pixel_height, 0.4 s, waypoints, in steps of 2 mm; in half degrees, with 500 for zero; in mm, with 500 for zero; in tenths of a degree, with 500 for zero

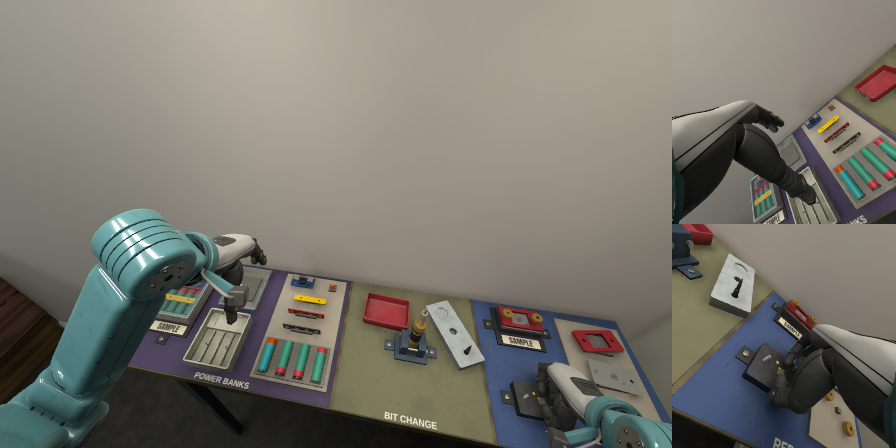R 379 598 159, 0 100 0, 27 0 96, 7, tips 17 31 106, 18 62 107, 7 43 72. L -152 409 283, 0 100 -1, -18 -1 -98, 96, tips 15 12 123, 21 -106 124, 4 -106 125. Base. Camera 1412, 0 69 73, 100 0 0

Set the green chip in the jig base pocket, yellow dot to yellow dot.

R541400407500500500515t499490501i498514502m500500502 L246284501 B500500500
